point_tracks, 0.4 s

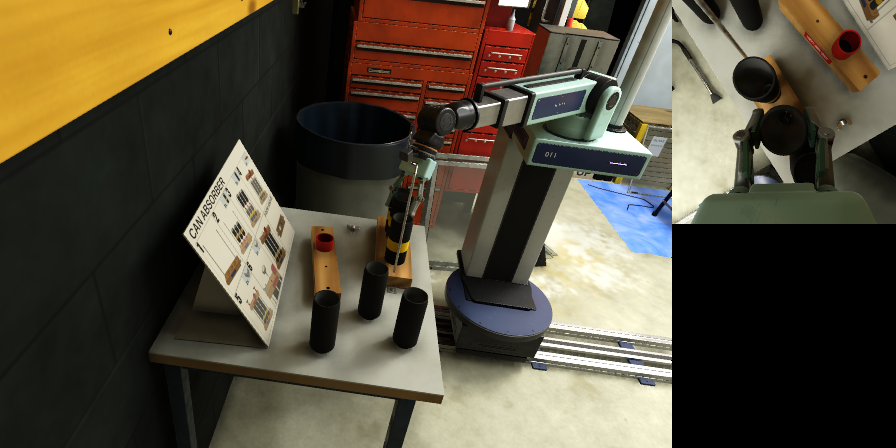R 163 -44 1153, -36 92 13, -81 -38 44, 50. Camera 731, 9 -83 -54
0: (418.4, 160.6, 1.137)
1: (412.3, 210.7, 1.137)
2: (388.0, 200.5, 1.168)

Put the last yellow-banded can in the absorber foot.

0: (416.7, 165.9, 1.142)
1: (408.7, 214.9, 1.144)
2: (387.9, 206.0, 1.170)
